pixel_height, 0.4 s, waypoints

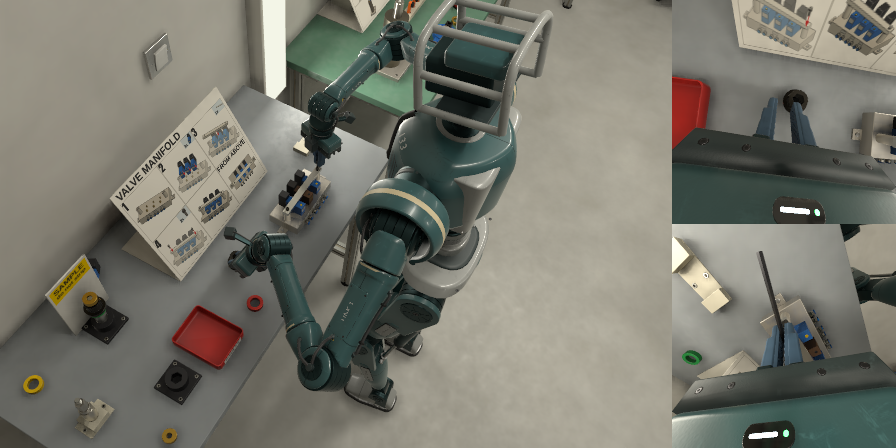R 40 1312 1061, 0 100 -1, 68 0 -73, 5. L -160 1333 751, -48 82 30, 54 0 84, 20. Base. Camera 1419, 6 84 54, 100 -7 0

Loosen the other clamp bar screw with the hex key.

R318162097500500500495 L236258086500500500500 B500500500
